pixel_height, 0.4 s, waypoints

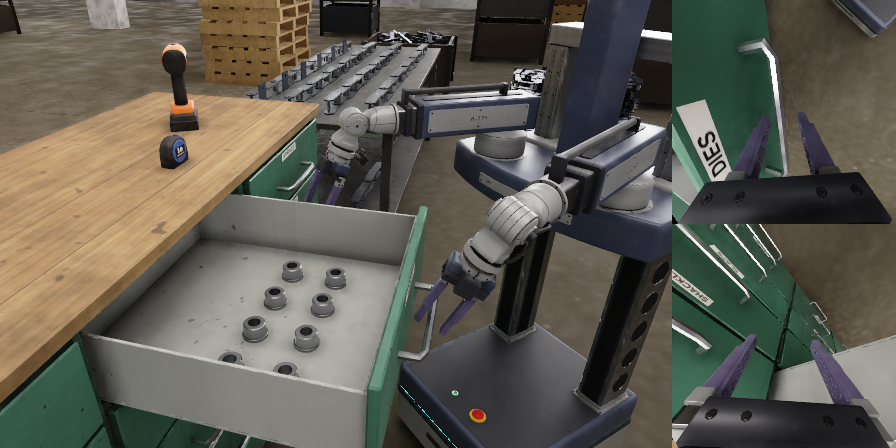R -52 578 1162, -39 91 -9, 47 11 -87, 80. L 172 577 700, -40 91 12, 87 42 -24, 40. Camera 636, 0 48 88, 100 0 0

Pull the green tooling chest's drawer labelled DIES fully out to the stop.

R315206058500500500500 L444313079505500518500
